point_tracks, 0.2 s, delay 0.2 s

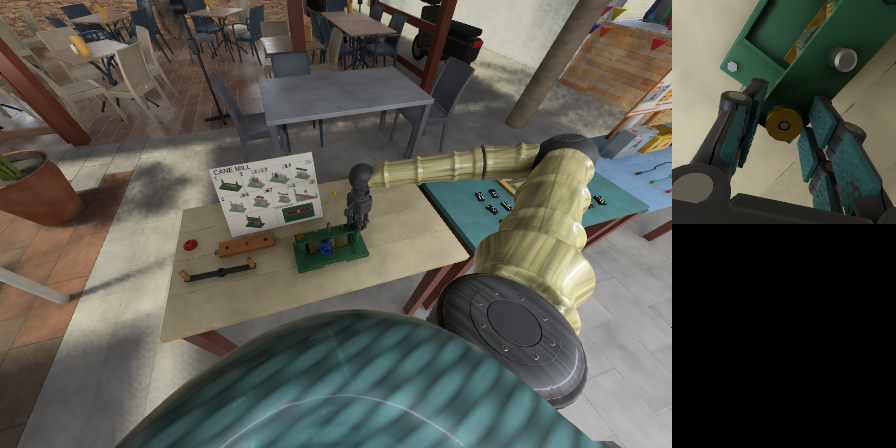R 82 -3 912, 0 63 78, -60 -62 50, 39. Base. Head -33 51. Camera 842, 0 -63 -78
0: (358.3, 200.8, 0.819)
1: (360.7, 226.8, 0.897)
2: (351.1, 217.6, 0.927)
base: (0.000, 0.000, 0.000)
head: (-0.576, 0.889)

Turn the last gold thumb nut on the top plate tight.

0: (358.3, 200.9, 0.821)
1: (363.4, 222.8, 0.912)
2: (348.6, 221.6, 0.916)
